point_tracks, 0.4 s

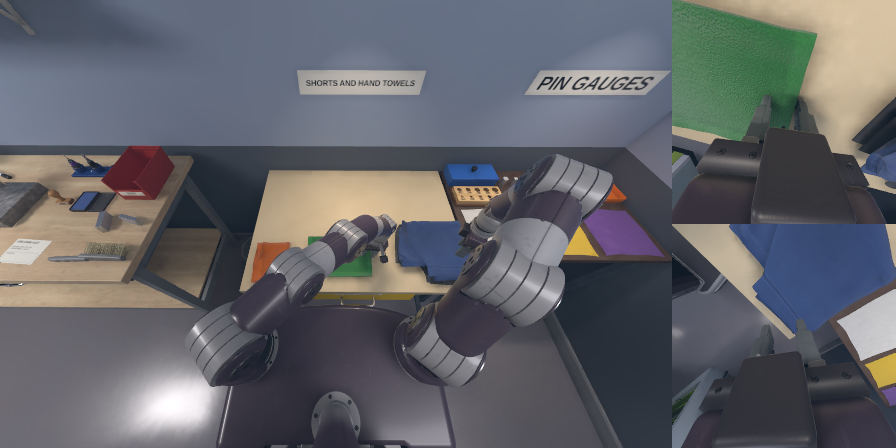R 438 86 778, 0 56 83, 50 -72 48, 35. L 139 128 969, -15 55 82, 99 8 13, 35. Base. Head 0 56. Camera 1699, 0 -56 -83
0: (479.7, 229.4, 0.678)
1: (459.3, 254.0, 0.765)
2: (462.9, 241.8, 0.791)
10: (375.4, 239.0, 0.871)
11: (373.3, 252.9, 0.973)
12: (360.8, 252.1, 0.966)
base: (0.000, 0.000, 0.000)
head: (0.002, 0.979)

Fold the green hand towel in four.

10: (374.9, 240.5, 0.880)
11: (372.8, 254.1, 0.982)
12: (360.5, 253.3, 0.975)
